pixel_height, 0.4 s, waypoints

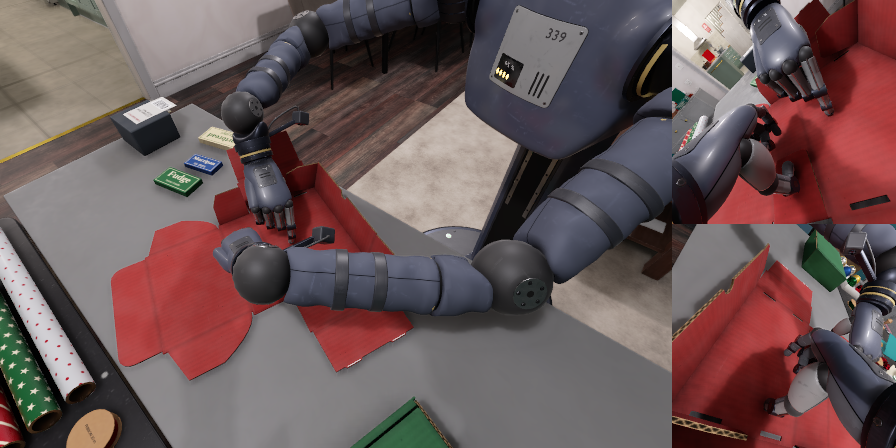R -128 509 450, -1 100 -1, 39 -1 -92, 48, tips 15 3 124, 15 90 126, 7 44 73, -10 40 65, -21 40 58. L -171 514 349, -12 98 16, 54 20 -81, 26, tips 16 -18 106, 16 -75 108, 6 -43 74, -10 -40 66, -22 -39 60. Base. Camera 526, -4 75 66, 100 5 0

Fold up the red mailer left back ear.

R275209037493500502462t501529498i502471496m500500497r500500497l500500497 L259268042501500499528t498520518i499483518m500500501l500500500 B500500500
